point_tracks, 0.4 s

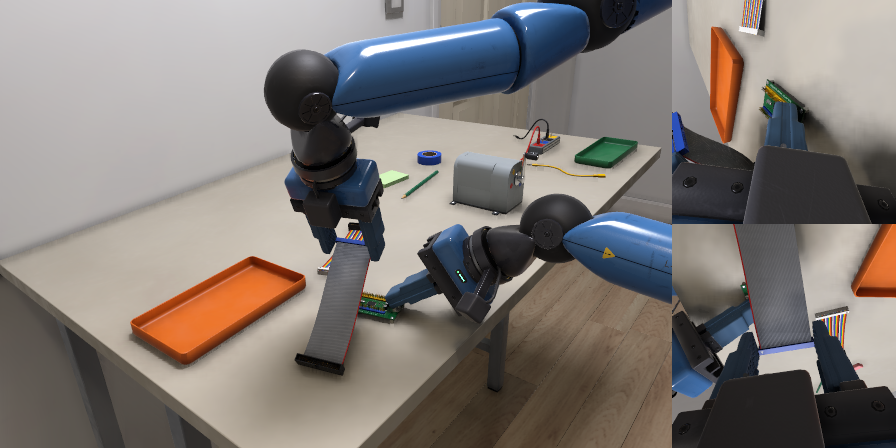R 20 24 675, 23 67 70, -91 -12 41, 54. L 82 95 722, -70 40 59, 56 82 11, 0. Camera 416, -6 -91 -42
0: (328.3, 170.3, 0.591)
1: (379.2, 246.3, 0.660)
2: (324.2, 238.2, 0.690)
10: (474.3, 261.7, 0.652)
11: (401.3, 300.4, 0.724)
12: (393.0, 288.2, 0.721)

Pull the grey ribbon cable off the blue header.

0: (325.5, 142.1, 0.578)
1: (374.1, 222.0, 0.649)
2: (325.5, 215.8, 0.676)
10: (474.7, 263.5, 0.653)
11: (402.2, 302.6, 0.724)
12: (393.9, 290.5, 0.722)
